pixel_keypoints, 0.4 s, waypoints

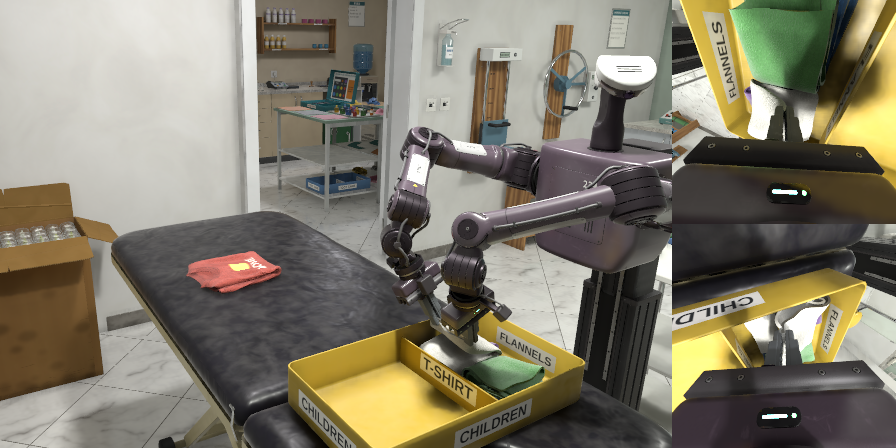R 231 215 1385, 47 86 20, 78 -51 35, 5. L 289 244 1297, 20 75 63, -78 51 -36, 3. Base. Camera 1576, 2 -95 -31

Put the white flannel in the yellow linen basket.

R566593496588660499594653497 L619634496622691498627684496 B500500500
